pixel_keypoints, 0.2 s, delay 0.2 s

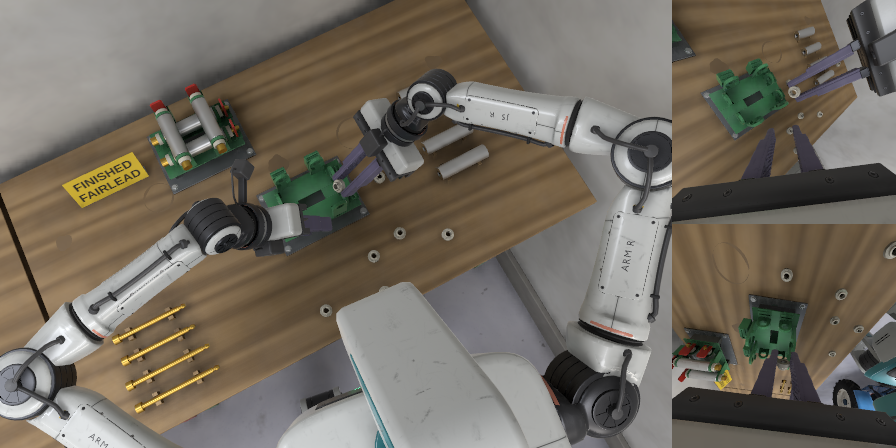R 17 -75 1031, -49 45 75, 47 86 -21, 23. L -36 4 994, 51 0 86, 85 -18 -50, 32. Base. Camera 1128, -1 -24 -97

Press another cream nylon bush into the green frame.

R537388501516427517521440522 L457545521497555532469553522 B500500500
